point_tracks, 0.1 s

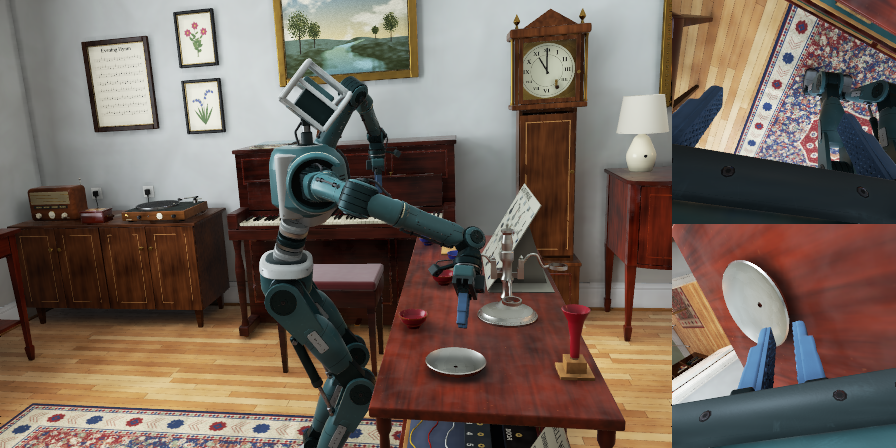R 297 229 1337, -18 90 -41, 31 44 84, 18. L 172 -145 2289, 6 98 20, -1 20 -98, 110. Base. Camera 592, -6 -98 -21
0: (465.6, 272.7, 1.386)
1: (460.2, 317.8, 1.321)
2: (462.2, 322.7, 1.353)
10: (376.3, 157.1, 2.265)
11: (378.7, 189.2, 2.226)
12: (376.7, 184.8, 2.353)
base: (0.000, 0.000, 0.000)

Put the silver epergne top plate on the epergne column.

0: (465.8, 275.2, 1.385)
1: (460.4, 320.5, 1.320)
2: (462.5, 325.3, 1.352)
10: (376.3, 157.1, 2.265)
11: (378.7, 189.3, 2.226)
12: (376.7, 184.8, 2.353)
